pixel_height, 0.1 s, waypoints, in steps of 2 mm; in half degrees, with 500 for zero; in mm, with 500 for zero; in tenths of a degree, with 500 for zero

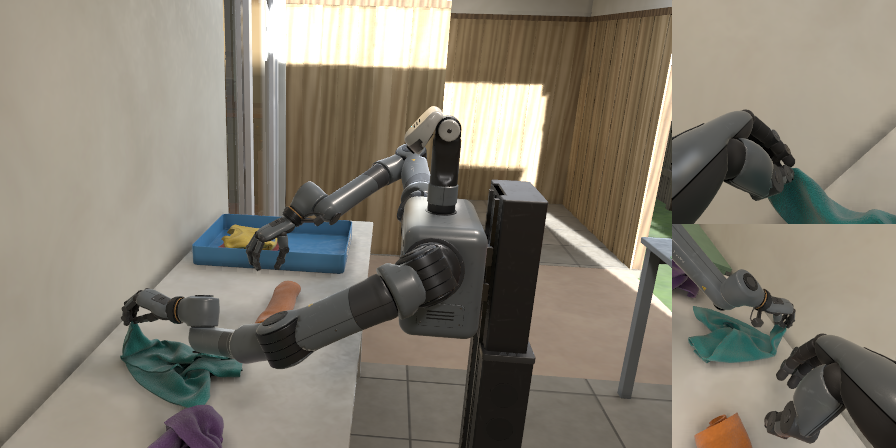R -172 598 1503, -14 99 -6, -90 -15 -40, 40, tips 17 18 123, 26 75 125, 6 75 125, -15 75 121. L -486 689 1340, -65 73 23, 68 69 -25, 0, tips 17 -44 121, 25 -59 125, 6 -56 124, -13 -51 121. Base. Camera 1605, 1 30 95, 100 -3 0

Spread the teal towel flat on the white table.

R266263504500500500501t500500500i500500500m500500500r500501500 L134319454500500500500t504473486i498521491m500508496r500500500 B500500500
